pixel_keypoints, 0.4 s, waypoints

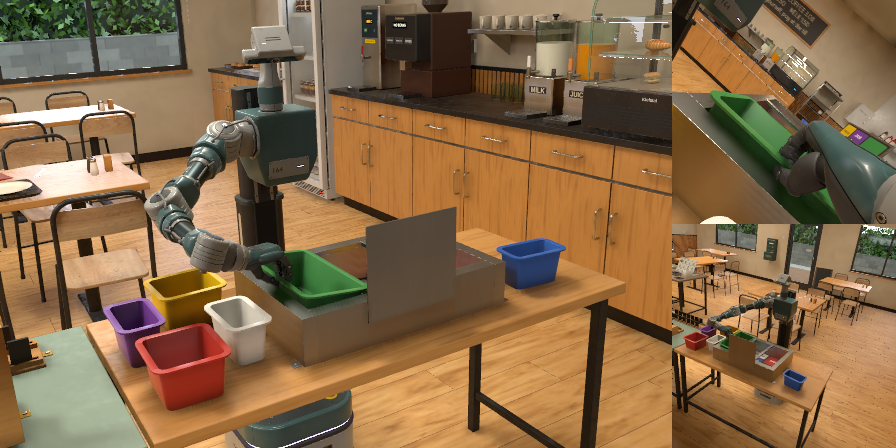R -137 131 1642, 41 73 55, 61 -67 43, 0, tips 15 39 123, 21 54 125, 4 51 124, -12 48 121, -27 52 109. Base. Camera 756, -4 -95 -31

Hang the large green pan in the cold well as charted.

R418525499438585498445574500t500499500i500501500m500501500r500501500l500501500 B500500500
